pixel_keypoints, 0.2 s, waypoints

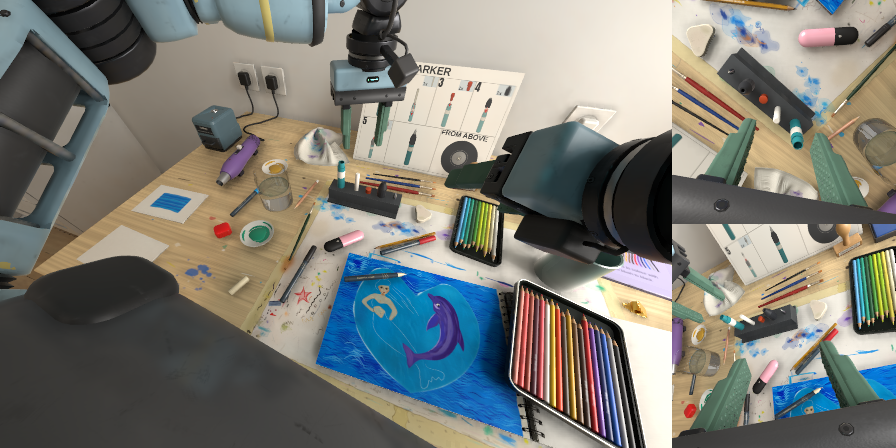R 168 -36 253, -6 -16 99, 92 38 12, 64. L 50 -159 420, 0 64 77, -99 13 -10, 51. Base. Head 26 51. Camera 409, 0 -63 -77

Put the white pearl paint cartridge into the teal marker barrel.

R788456500 L530266527509380515539371527 B500500500 E500500
